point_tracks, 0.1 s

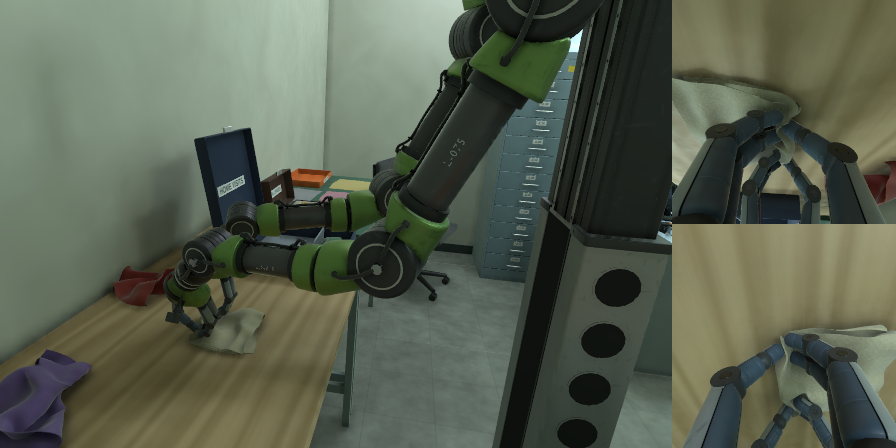R -287 203 998, -6 96 28, 98 10 -15, 1, tips 0 -8 145, 12 9 146, -12 12 147. L -297 227 911, 2 82 58, -98 -10 16, 0, tips 0 6 144, 12 -9 143, -12 -7 145. Base. Camera 1356, 5 -95 -31
0: (212.9, 261.4, 0.964)
1: (209.9, 308.0, 0.999)
2: (218.3, 309.2, 0.996)
3: (0.000, -0.008, 0.145)
4: (0.012, 0.009, 0.146)
5: (-0.012, 0.012, 0.147)
10: (186.0, 287.2, 0.842)
11: (193.9, 326.8, 0.913)
12: (202.5, 328.0, 0.910)
13: (0.000, 0.006, 0.144)
14: (0.012, -0.009, 0.143)
15: (-0.012, -0.007, 0.145)
base: (0.000, 0.000, 0.000)

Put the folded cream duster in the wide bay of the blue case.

0: (213.7, 262.6, 0.965)
1: (211.0, 309.1, 1.000)
2: (219.0, 310.2, 0.997)
3: (0.000, 0.022, 0.125)
4: (0.012, -0.014, 0.134)
5: (-0.012, -0.014, 0.134)
10: (185.9, 287.6, 0.842)
11: (193.9, 327.1, 0.913)
12: (202.4, 328.4, 0.910)
13: (0.000, -0.020, 0.127)
14: (0.012, 0.007, 0.136)
15: (-0.012, 0.014, 0.134)
